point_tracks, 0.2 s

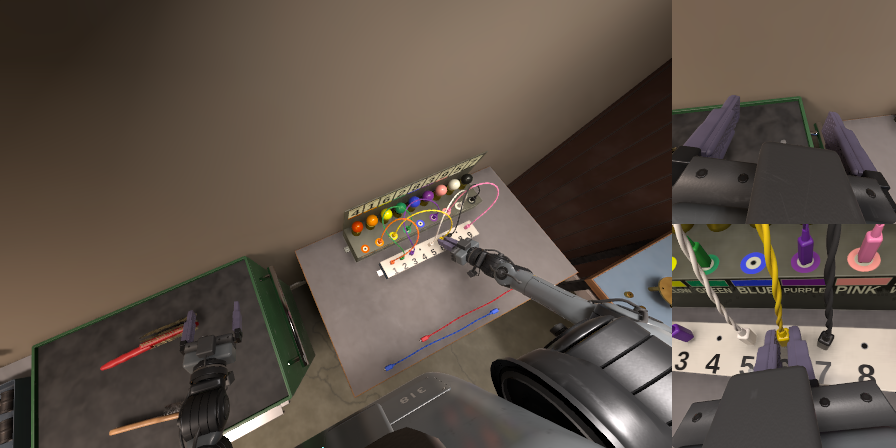R 433 68 965, -47 -35 81, 80 -56 22, 13. L -304 223 599, -27 -66 70, 96 -14 25, 94. Base. Head -25 68. Camera 989, 0 -37 -93
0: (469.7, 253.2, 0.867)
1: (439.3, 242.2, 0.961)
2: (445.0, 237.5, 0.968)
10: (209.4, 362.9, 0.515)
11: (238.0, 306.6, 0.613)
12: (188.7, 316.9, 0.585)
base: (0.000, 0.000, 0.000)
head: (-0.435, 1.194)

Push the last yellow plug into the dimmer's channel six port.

0: (467.5, 255.4, 0.875)
1: (439.0, 244.1, 0.973)
2: (442.4, 241.3, 0.978)
10: (208.9, 363.5, 0.515)
11: (237.6, 307.0, 0.612)
12: (188.2, 317.4, 0.584)
head: (-0.433, 1.194)
